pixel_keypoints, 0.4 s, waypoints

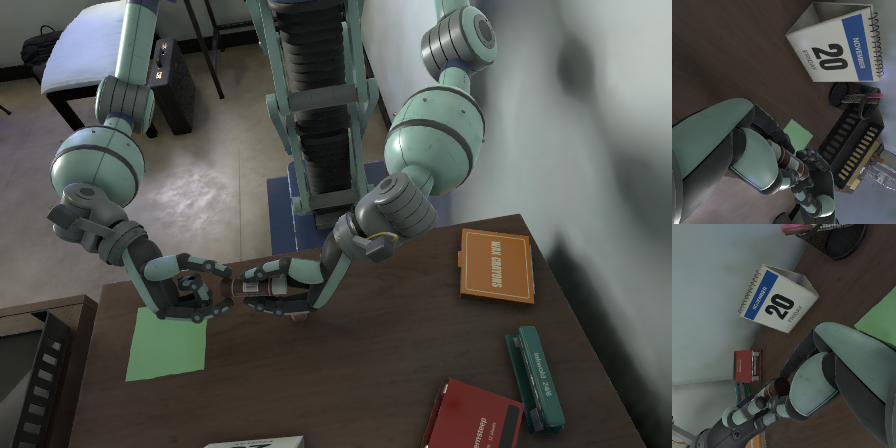R -149 84 517, 100 -3 -4, 4 100 6, 14, tips 16 27 124, 16 67 125, 7 45 63, -10 43 55. L -108 82 516, -100 4 3, -5 -84 -55, 16, tips 15 -31 124, 24 -62 125, 6 -61 125, -10 -43 56. Camera 598, -7 -57 -82

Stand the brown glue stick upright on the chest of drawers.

R296597500384572500385615500t500497500i500503500m500500507r500498507 L509586500417582508421600492t503480493i498513496m500509496r500500500
